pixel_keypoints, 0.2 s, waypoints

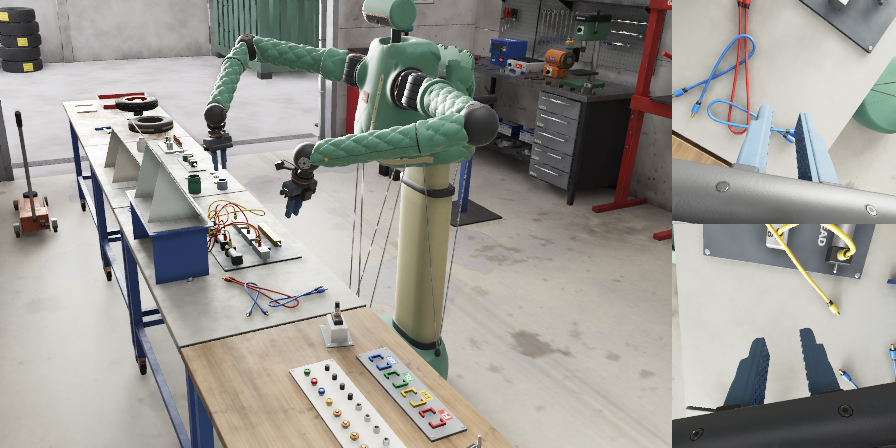R -464 -228 2670, 4 95 30, -68 24 -69, 29. L -138 -36 2099, -26 78 57, 68 -27 68, 21. Base. Camera 1866, 2 -92 -38

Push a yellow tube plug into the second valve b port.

R384379497388419502379424500 L464435500460479500451484500 B500500500
